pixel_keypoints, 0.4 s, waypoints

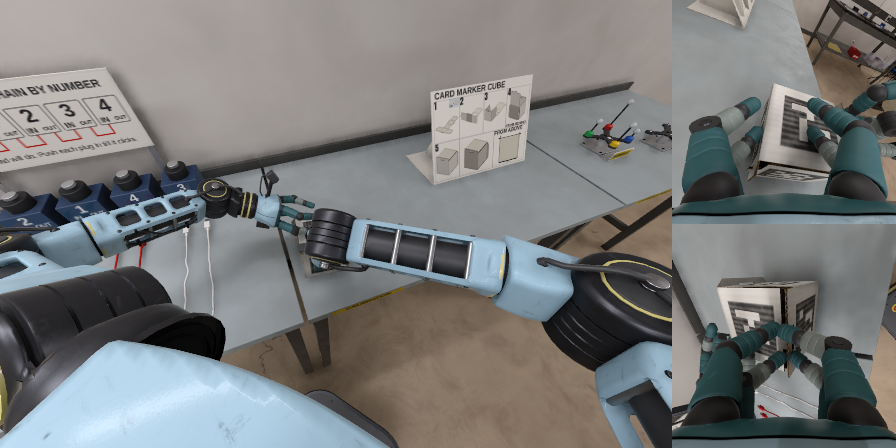R -27 55 570, -10 17 98, 16 98 -15, 0, tips 19 -11 130, 19 1 124, -19 13 130, -19 -4 129. L -65 -18 631, 90 17 40, 28 47 -84, 47, tips 19 32 131, 19 -32 131, -19 -32 131, -19 35 132. Base. Head 30 50. Camera 601, 0 -64 -77

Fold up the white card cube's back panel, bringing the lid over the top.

R490530507486527506488545505t500502499i500510505m500497499r500500500 L426473507477496501471479512t500501500i500500500m500523494r500490498 B500500499 E500500
